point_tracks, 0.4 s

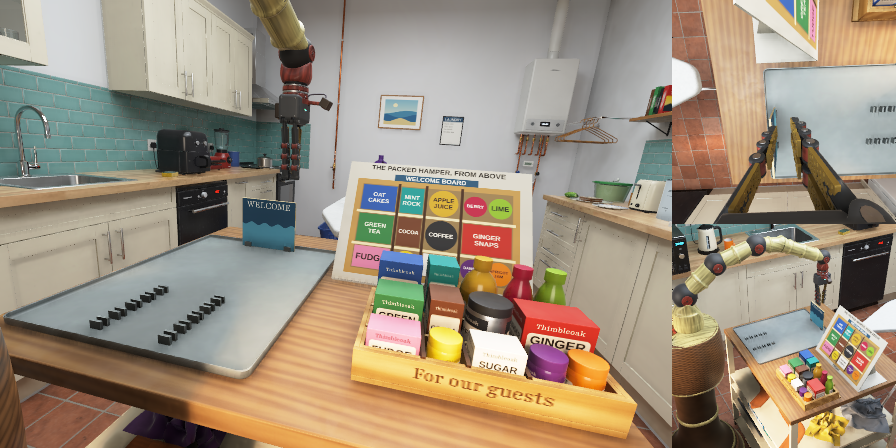R -111 -136 820, -6 97 21, -22 19 -95, 21. Base. Camera 288, 7 -97 -22
0: (293.6, 121.4, 0.794)
1: (294.7, 169.9, 0.839)
2: (289.0, 170.5, 0.800)
base: (0.000, 0.000, 0.000)

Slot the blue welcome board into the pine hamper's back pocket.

0: (277.4, 140.3, 0.841)
1: (279.2, 185.1, 0.888)
2: (273.2, 186.5, 0.848)
